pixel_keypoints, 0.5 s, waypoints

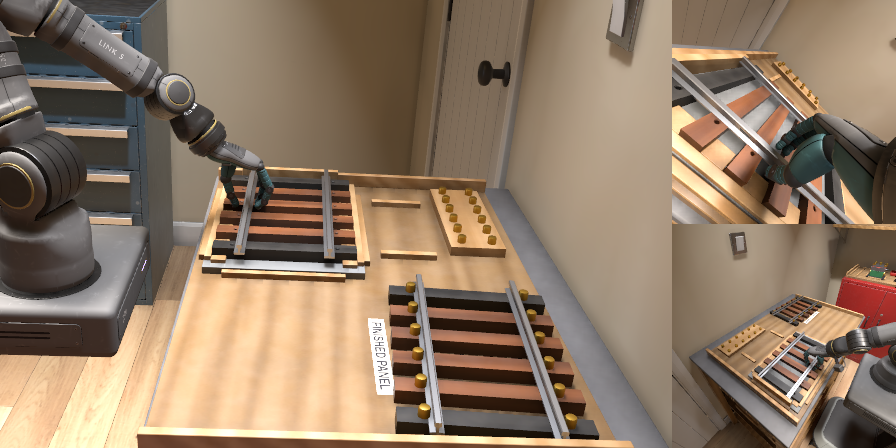R -150 -39 1310, 1 88 47, 100 -2 2, 25, tips 12 21 105, 17 58 106, 4 59 105. Base. Camera 578, 6 -91 -41

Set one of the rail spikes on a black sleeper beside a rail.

R405345493396447493426446493t500498500i500501500m500500500 B500500500
